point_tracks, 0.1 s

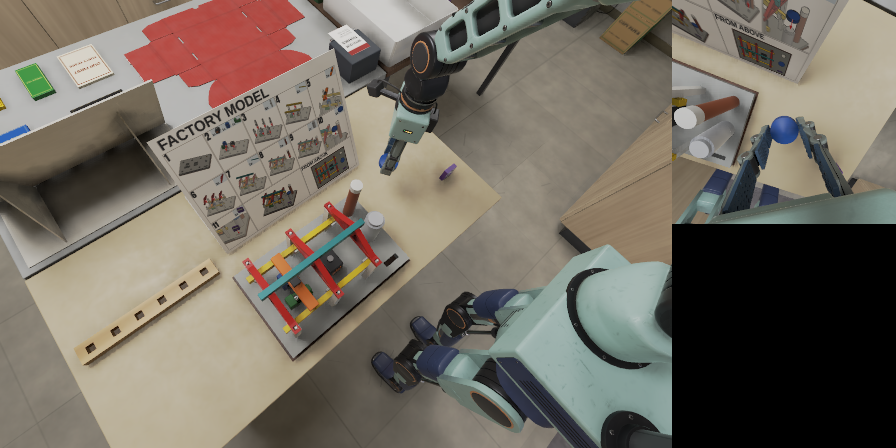R 125 -154 746, -12 39 92, 23 -89 40, 44. Base. Camera 741, 10 -39 -92
0: (404.8, 122.9, 0.636)
1: (386.2, 168.5, 0.733)
2: (390.6, 146.5, 0.758)
base: (0.000, 0.000, 0.000)

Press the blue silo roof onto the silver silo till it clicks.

0: (401.5, 140.5, 0.601)
1: (382.9, 184.7, 0.699)
2: (387.0, 164.4, 0.722)
